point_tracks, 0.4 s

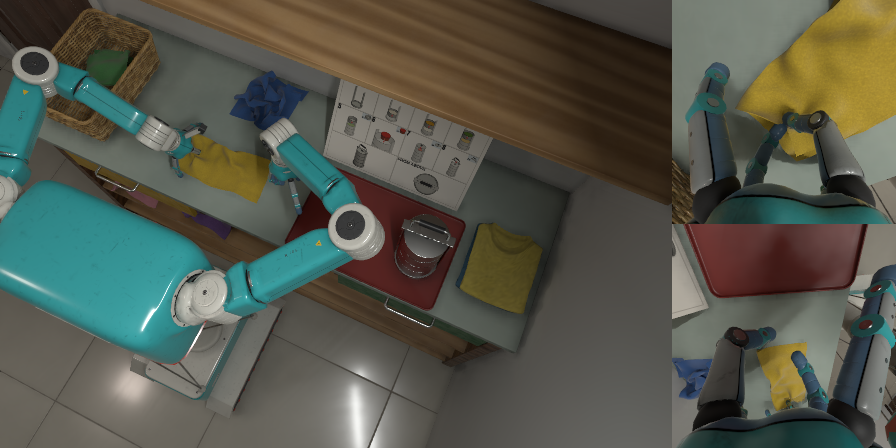R -119 -115 1300, 1 34 94, -96 26 -8, 29, tips 0 -21 123, 96 0 109, 0 21 123, -96 0 109. L -421 -217 1463, 15 4 99, 91 38 -15, 0, tips 0 7 121, 75 0 122, 0 -5 118, -81 0 118. Base. Camera 1330, 0 -34 -94
0: (284.0, 157.1, 1.187)
1: (298.2, 176.2, 1.302)
2: (280.0, 181.0, 1.298)
3: (0.000, -0.021, 0.123)
4: (0.096, 0.000, 0.109)
5: (0.000, 0.021, 0.123)
6: (-0.096, 0.000, 0.109)
10: (170.9, 139.9, 1.345)
11: (193.3, 149.6, 1.462)
12: (187.4, 147.1, 1.465)
13: (0.000, 0.007, 0.121)
14: (0.075, 0.000, 0.122)
15: (0.000, -0.005, 0.118)
16: (-0.081, 0.000, 0.118)
base: (0.000, 0.000, 0.000)

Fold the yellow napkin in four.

0: (284.2, 156.8, 1.188)
1: (298.3, 175.9, 1.303)
2: (280.1, 180.7, 1.299)
5: (0.000, 0.022, 0.123)
10: (170.5, 147.8, 1.361)
11: (194.0, 151.9, 1.477)
12: (188.0, 149.5, 1.480)
13: (0.000, -0.014, 0.105)
15: (0.000, 0.021, 0.097)
16: (-0.080, 0.000, 0.119)
